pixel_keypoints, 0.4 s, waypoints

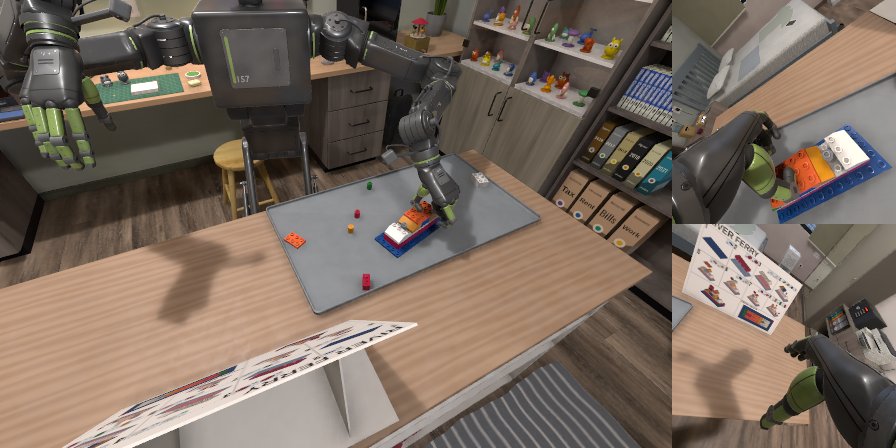R -401 -139 517, -1 70 71, 17 70 -69, 96, tips 15 -12 123, 21 106 124, 4 106 125, -13 107 122, -28 104 102. L 230 -11 757, -1 70 71, -61 -57 55, 31, tips 16 -15 107, 16 -78 107, 6 -44 74, -10 -40 66, -21 -39 60. Base. Camera 1390, 1 -70 -71

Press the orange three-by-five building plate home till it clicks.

R218261503275351502250403502 L600443527582491520595506526t500500500i500500500m500500500r500500500l500500500 B500500500
